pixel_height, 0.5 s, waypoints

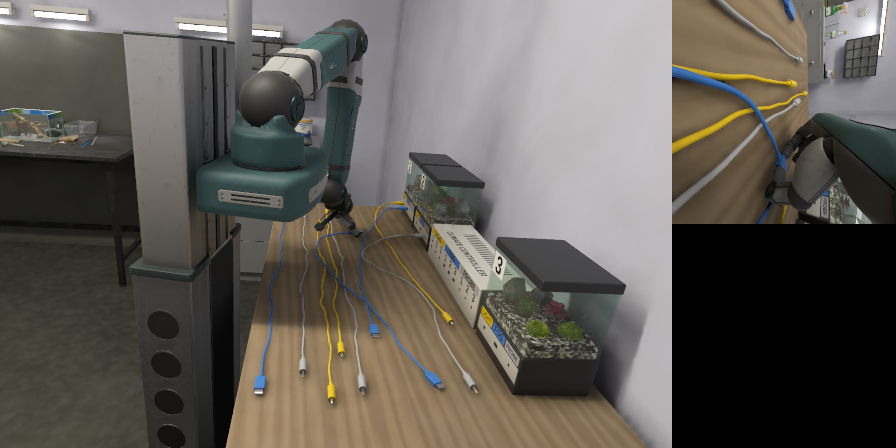R 97 490 1233, 62 76 19, -29 0 96, 8, tips 17 27 106, 19 57 107, 7 44 74. Base. Camera 491, 3 35 94, 100 -8 0

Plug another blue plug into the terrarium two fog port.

R355233000499500500492t503524489i505480486m500500498 B500500500
